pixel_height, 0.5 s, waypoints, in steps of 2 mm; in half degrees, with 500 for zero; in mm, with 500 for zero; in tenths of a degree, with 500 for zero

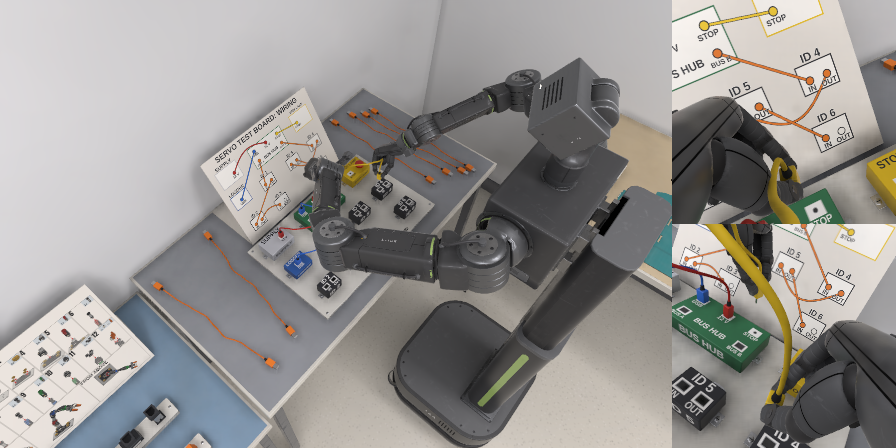R 113 1148 941, -19 91 -36, -86 3 52, 2, tips 13 28 104, 13 48 105, 5 38 53, -8 35 48, -18 35 43. L -55 1154 945, 27 91 30, 75 -1 -66, 1, tips 9 -29 104, 13 -48 105, 5 -38 53, -9 -36 47, -18 -35 42. Base. Camera 2067, -1 84 55, 100 2 0

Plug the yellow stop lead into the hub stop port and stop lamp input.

R378174455500500500498t503519493i503482492m500500500r500501499l500500500 L325177441500500500499t505479492i503519492m500500500r500500500l500500500 B500500500
